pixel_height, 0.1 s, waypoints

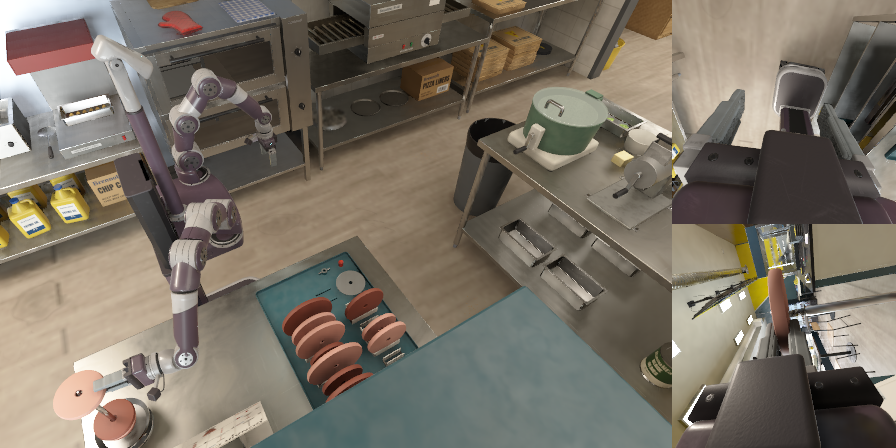R -624 1074 384, -91 0 -40, 0 100 1, 16. L -310 1168 1455, 0 100 0, 50 0 -87, 94. Base. Camera 1398, 0 75 67, 100 0 0

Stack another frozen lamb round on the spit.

R114397234500500501484 L268157229500500500500 B499500500
